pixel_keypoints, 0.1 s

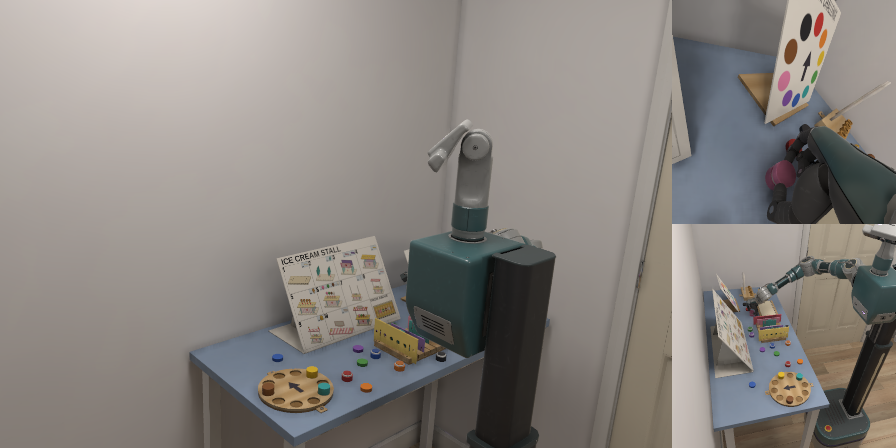R 337 323 2126, -1 96 30, 40 -27 88, 17, tips 17 25 107, 18 67 108, 6 45 62, -10 43 56, -22 42 51. Base. Camera 910, 4 -96 -28

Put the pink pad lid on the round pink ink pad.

R598592501595643504597638498t500503499i500495498m500499501r500500500l500500500 B500500500
